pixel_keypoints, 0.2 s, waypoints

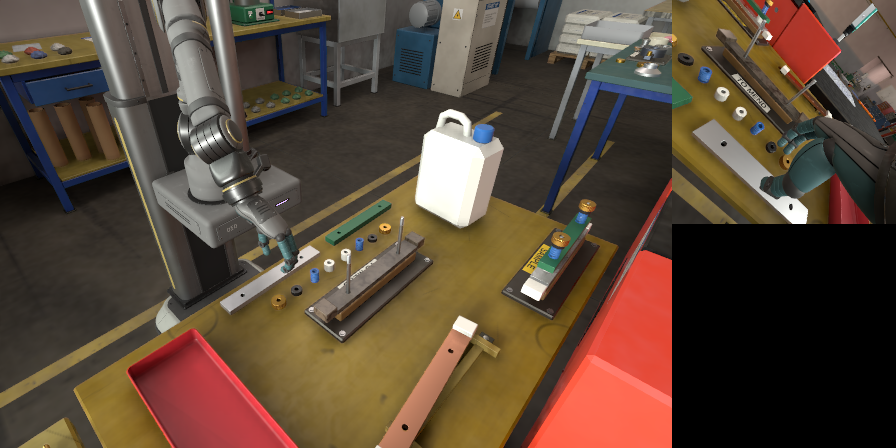R -102 58 668, -1 79 61, 72 42 -54, 43, tips 13 12 104, 20 68 105, 6 67 105. Base. Camera 497, 0 -81 -59

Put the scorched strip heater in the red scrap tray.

R463426448455510453478533455t500500500i500499500m500500500 B500500500
